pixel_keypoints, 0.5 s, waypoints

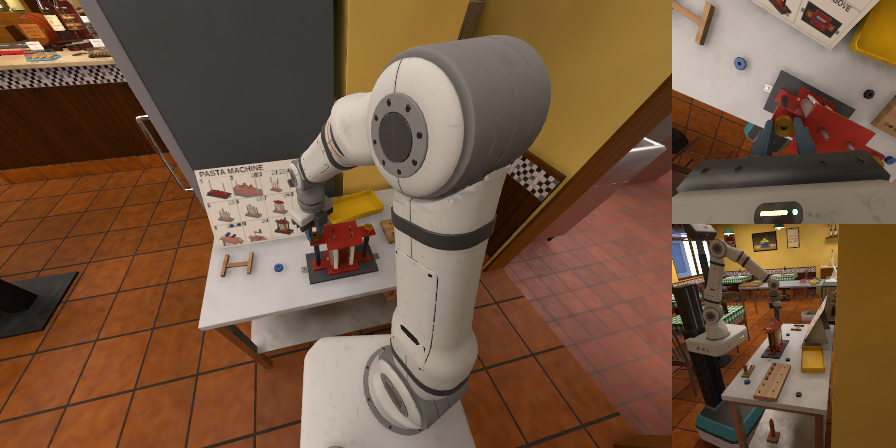R -64 31 678, 0 66 75, 72 -52 46, 27. Base. Camera 721, 0 -66 -75

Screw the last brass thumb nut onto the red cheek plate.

R475470500470521495486505505 B500500500
